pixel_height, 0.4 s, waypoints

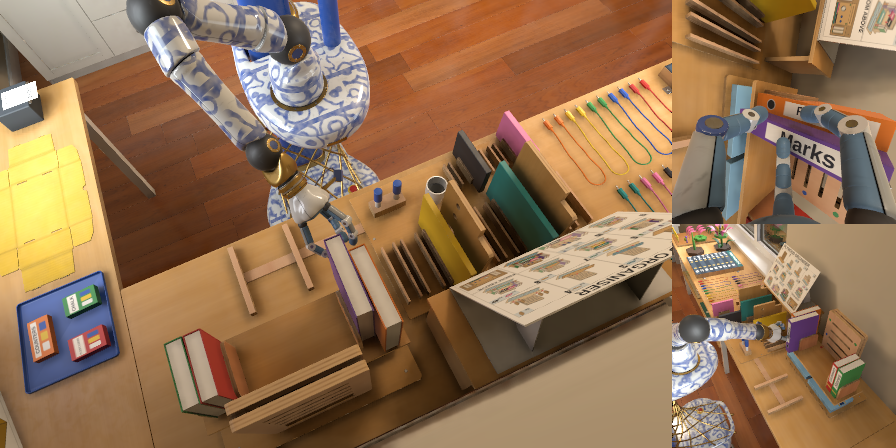R -64 897 374, 58 59 -56, -4 -67 -74, 43, tips 0 -30 147, 26 15 146, -25 13 146. Base. Camera 1129, -8 90 42, 100 9 0

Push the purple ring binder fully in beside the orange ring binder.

R347254234500500500502t500500500i500500500m498503501 B500500500
